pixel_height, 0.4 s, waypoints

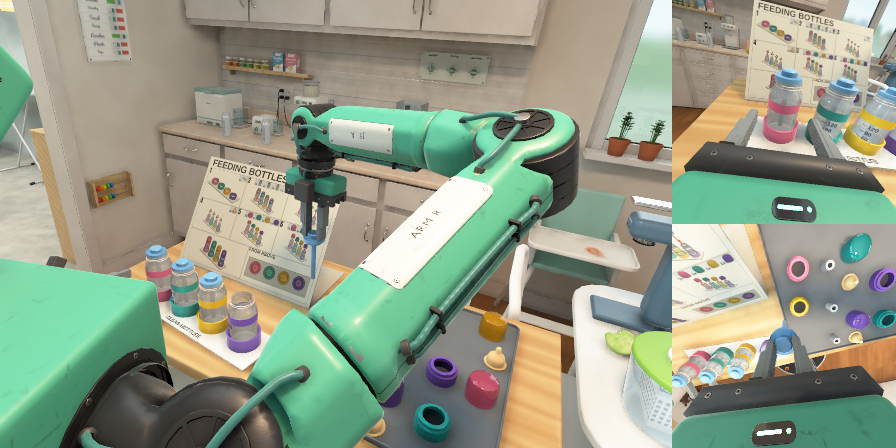R -22 346 706, 1 100 0, 83 0 -56, 24. L -411 512 745, 55 9 83, 83 1 -56, 76. Base. Camera 585, 3 42 91, 100 -6 0

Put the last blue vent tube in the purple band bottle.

R240236249500500501495 L135281072 B500500500
